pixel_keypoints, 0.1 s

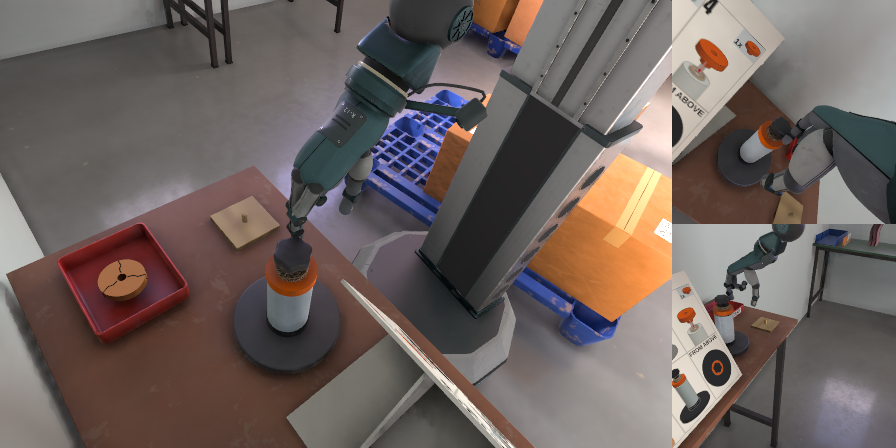R -15 -6 475, -14 65 75, -74 44 -52, 37, tips 15 11 124, 13 81 125, 7 43 74. Camera 1329, 12 -64 -76

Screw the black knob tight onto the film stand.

R516387471516494481478534472t500500500i503502501m500500500
